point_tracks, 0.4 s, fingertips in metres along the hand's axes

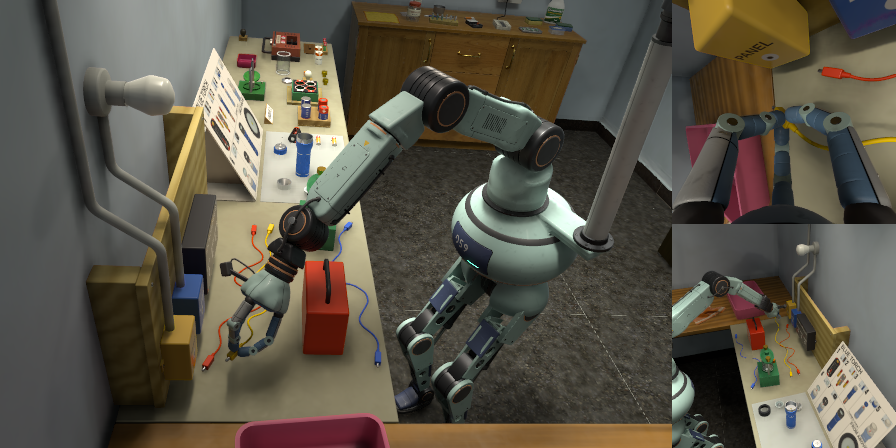R -184 227 1002, -49 87 -7, 41 30 86, 5, tips 0 -7 142, 11 4 143, -12 4 144. Base. Camera 874, 10 -81 -59
0: (268.3, 288.8, 1.010)
1: (231.9, 344.9, 0.991)
2: (239.4, 346.3, 1.012)
3 thumb: (0.000, -0.007, 0.142)
4 index: (0.011, 0.004, 0.143)
5 middle: (-0.012, 0.004, 0.144)
base: (0.000, 0.000, 0.000)

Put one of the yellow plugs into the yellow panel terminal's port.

0: (271.1, 296.3, 0.989)
1: (224.4, 344.4, 0.983)
2: (233.8, 347.8, 1.002)
3 thumb: (0.000, -0.004, 0.140)
4 index: (-0.013, -0.003, 0.127)
5 middle: (0.015, -0.002, 0.126)
